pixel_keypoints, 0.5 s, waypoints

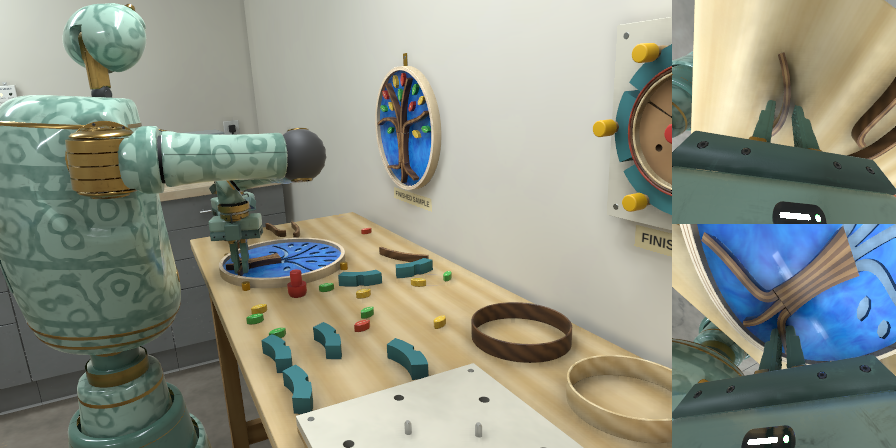R -217 100 1200, 8 96 25, 100 -7 -4, 8. L -275 38 1466, 8 96 27, 85 -20 49, 24. Base. Camera 416, -8 -96 -26

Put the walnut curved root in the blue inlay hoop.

R399488499396564500414563500 L396458500405518496398521504 B500500500
